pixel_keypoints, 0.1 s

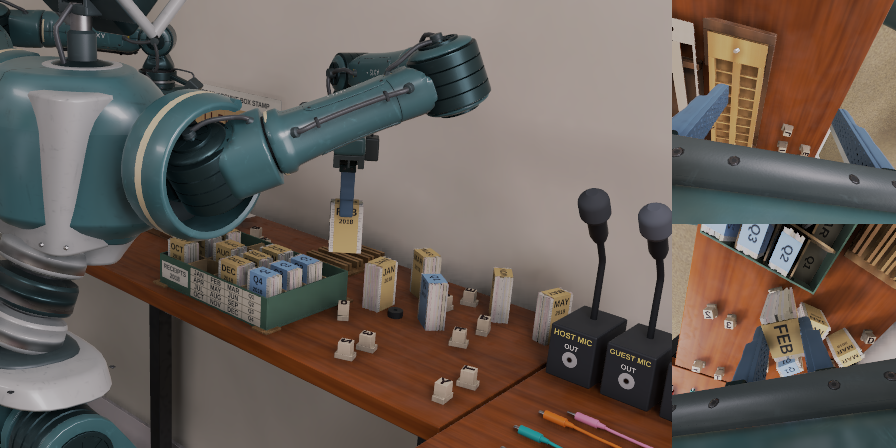R 17 -29 1391, -5 95 29, 3 -29 96, 32. L -340 -140 1669, -7 95 30, -67 18 -72, 110. Base. Camera 1377, 5 -95 -30

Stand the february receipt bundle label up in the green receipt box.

R485351532478463537485454528 L322295500293395500349383500 B500500500
